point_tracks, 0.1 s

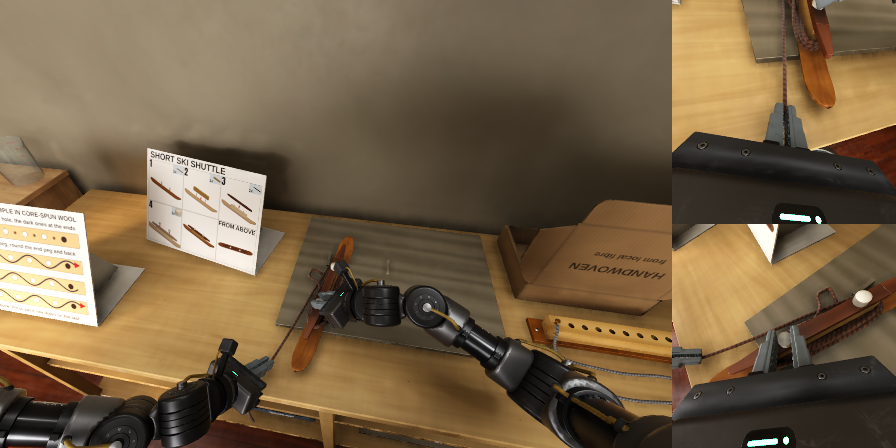R -40 190 731, -62 15 77, 59 -56 59, 19. L -159 316 664, 41 6 91, 83 38 -40, 5. Base. Camera 1521, 0 -72 -69
0: (350.8, 301.7, 0.639)
1: (314.0, 304.8, 0.720)
2: (323.7, 293.8, 0.742)
10: (224.9, 386.9, 0.554)
11: (268.8, 366.2, 0.659)
12: (260.8, 360.0, 0.669)
base: (0.000, 0.000, 0.000)

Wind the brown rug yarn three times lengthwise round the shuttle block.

0: (350.9, 301.7, 0.638)
1: (316.5, 302.1, 0.725)
2: (321.5, 296.4, 0.737)
10: (233.4, 395.3, 0.541)
11: (274.9, 370.8, 0.648)
12: (267.8, 365.9, 0.655)
